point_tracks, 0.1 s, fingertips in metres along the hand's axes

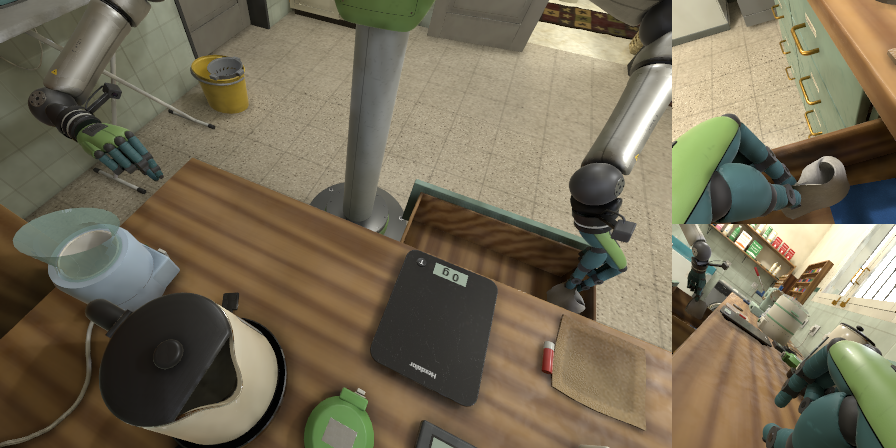R -366 -101 617, 53 70 47, 67 -1 -74, 7, tips 15 31 125, 16 63 125, 6 44 74, -10 40 66, -21 39 60. L 494 125 632, -27 77 58, -93 -36 4, 0, tips 14 -41 126, 16 -56 127, 6 -45 63, -10 -43 56, -22 -41 51. Camera 1388, 2 -55 -83
0: (100.5, 121.6, 0.560)
1: (152.1, 173.7, 0.627)
2: (155.3, 171.9, 0.607)
3 thumb: (0.015, 0.031, 0.125)
4 index: (0.016, 0.063, 0.125)
5 middle: (0.006, 0.044, 0.074)
6 ring: (-0.010, 0.040, 0.066)
7 little: (-0.021, 0.039, 0.060)
10: (621.7, 241.2, 0.562)
11: (569.5, 281.9, 0.632)
12: (578.8, 285.4, 0.632)
13 thumb: (0.014, -0.041, 0.126)
14 index: (0.016, -0.056, 0.127)
15 middle: (0.006, -0.045, 0.063)
16 ring: (-0.010, -0.043, 0.056)
17 little: (-0.022, -0.041, 0.051)

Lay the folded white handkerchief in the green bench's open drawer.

4 index: (0.015, 0.063, 0.125)
6 ring: (-0.010, 0.040, 0.065)
7 little: (-0.022, 0.039, 0.060)
10: (612.7, 242.7, 0.573)
11: (563.8, 283.2, 0.643)
12: (573.2, 286.6, 0.642)
13 thumb: (0.016, -0.059, 0.120)
14 index: (0.019, -0.039, 0.121)
15 middle: (0.006, -0.044, 0.063)
16 ring: (-0.010, -0.042, 0.056)
